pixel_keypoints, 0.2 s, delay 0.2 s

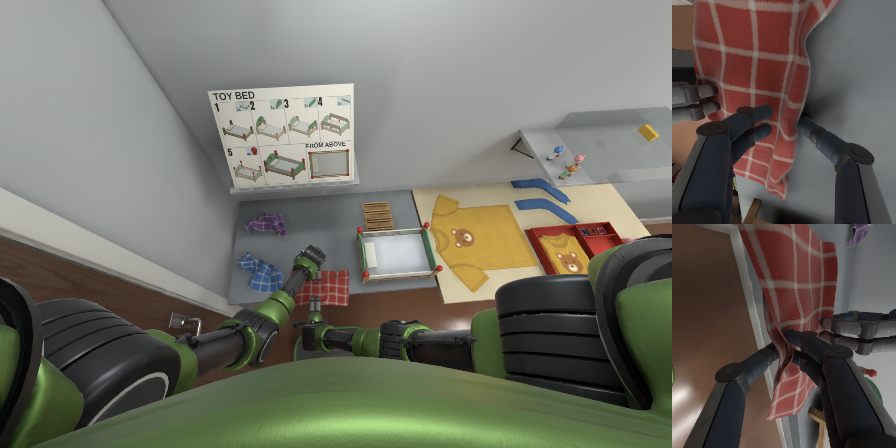R -85 330 1024, -5 -45 89, -3 -89 -46, 0, tips 0 -7 147, 12 9 148, -12 7 148. L -84 219 1063, 1 67 74, -6 -74 67, 27, tips 0 23 146, 12 -21 147, -12 -21 147. Base. Camera 1063, 0 -47 -88

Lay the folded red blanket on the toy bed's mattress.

R479649501479617501479612501t500518490i500482492m500484493 L478550503480568498480578507t500492500i500509500m500508500 B500500500
